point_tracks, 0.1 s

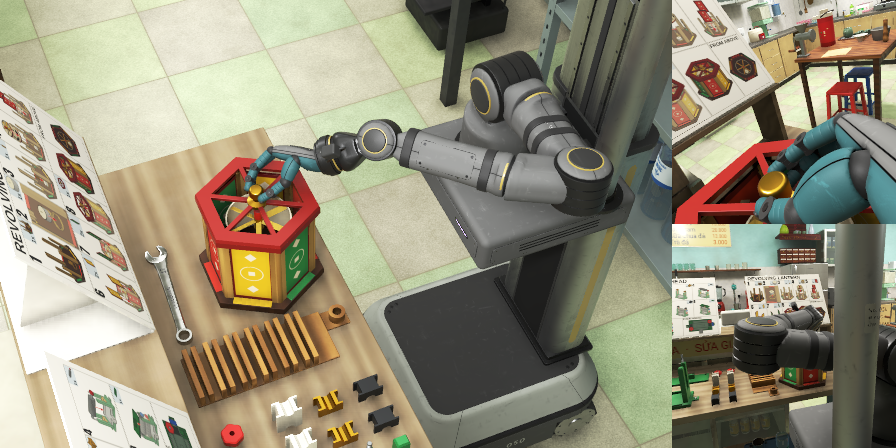R -126 -53 1700, -64 77 4, -66 -58 47, 18, tips 12 25 104, 18 55 106, 3 55 105. Base. Camera 1507, 1 -62 -78
0: (304.2, 132.8, 1.695)
1: (264.1, 196.9, 1.691)
2: (249.4, 183.7, 1.709)
3: (0.012, 0.025, 0.104)
4: (0.018, 0.055, 0.106)
5: (0.003, 0.055, 0.105)
base: (0.000, 0.000, 0.000)

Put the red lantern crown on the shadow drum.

0: (304.2, 137.1, 1.704)
1: (261.3, 198.2, 1.703)
2: (252.5, 190.2, 1.714)
3: (0.015, 0.037, 0.101)
4: (0.017, 0.046, 0.103)
5: (0.003, 0.053, 0.104)
